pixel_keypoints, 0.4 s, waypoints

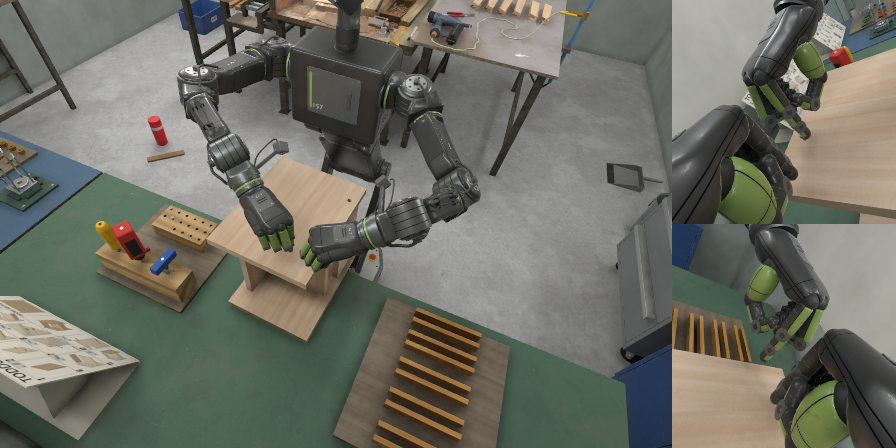R -100 48 784, 20 78 60, 57 40 -72, 0, tips 21 44 80, 17 47 124, 6 44 74, -10 40 66, -23 38 60. L -45 69 770, -39 55 74, 92 15 37, 0, tips 21 -44 80, 18 -47 124, 6 -44 74, -10 -40 67, -22 -39 59. Base. Camera 1778, 6 -64 -77

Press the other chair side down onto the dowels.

R436470516t500500500i500500500m500500500r499500500l500500500 L499507513t500499500i500500500m500500501r500500500l500500500 B500500500
